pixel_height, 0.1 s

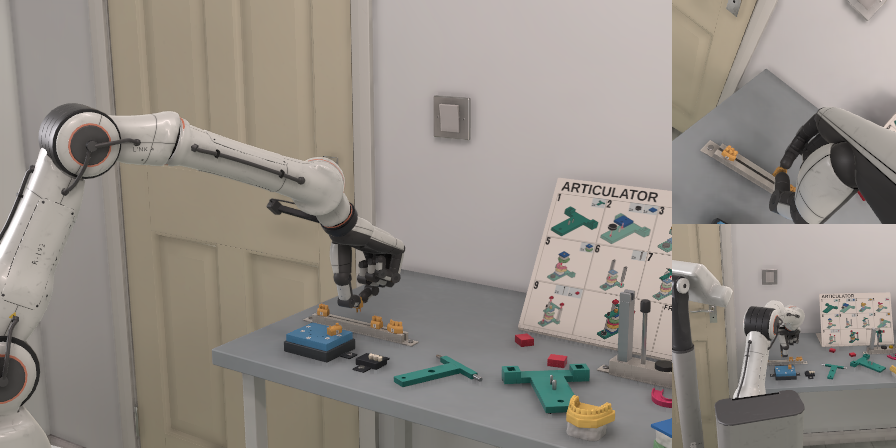R 32 641 1909, 2 100 3, 62 -3 78, 0, tips 24 50 155, 26 79 157, 9 64 89, -14 60 80, -31 60 72. Base. Camera 692, -1 25 97, 100 2 0

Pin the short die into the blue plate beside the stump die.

R360303055499497499501t501506497i501494497m500499500r500500500l501500500
